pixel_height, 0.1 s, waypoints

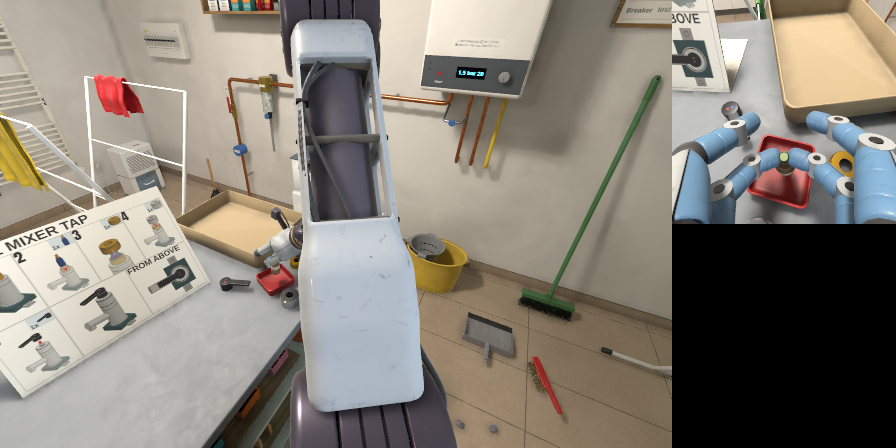R -180 534 641, -62 65 44, 58 0 82, 42, tips 19 -29 147, 18 29 146, -18 10 142, -18 -10 142. Camera 643, 0 57 82, 100 0 0

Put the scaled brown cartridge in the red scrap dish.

R269252106500502501501t500499500i500501501m500485492r500515492
